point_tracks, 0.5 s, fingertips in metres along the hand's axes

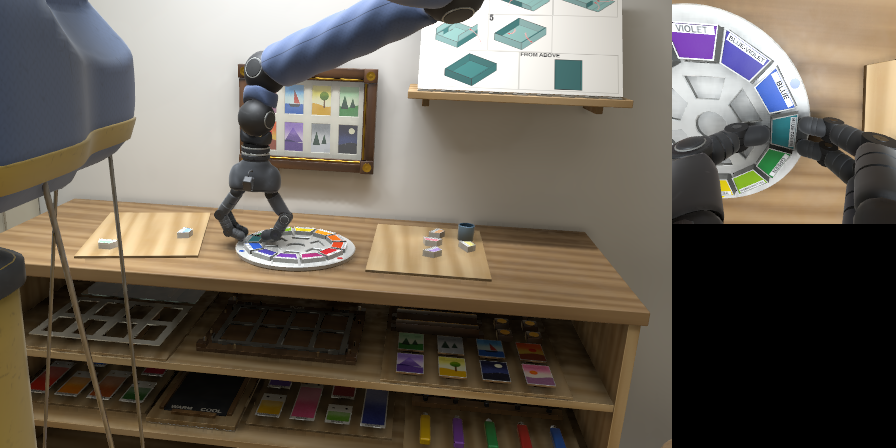R -181 31 1415, -6 95 29, -99 -10 11, 31, tips 0 -28 159, 15 26 161, -15 26 160. Base. Camera 1263, 3 -96 -29
0: (253.9, 184.1, 1.380)
1: (264.0, 238.6, 1.412)
2: (241.1, 236.2, 1.418)
3 thumb: (0.000, -0.028, 0.159)
4 index: (0.015, 0.026, 0.161)
5 middle: (-0.015, 0.026, 0.160)
base: (0.000, 0.000, 0.000)

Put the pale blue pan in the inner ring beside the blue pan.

0: (252.3, 178.6, 1.377)
1: (261.4, 233.1, 1.410)
2: (240.5, 231.0, 1.415)
3 thumb: (0.000, -0.025, 0.158)
4 index: (0.015, 0.024, 0.160)
5 middle: (-0.015, 0.024, 0.160)
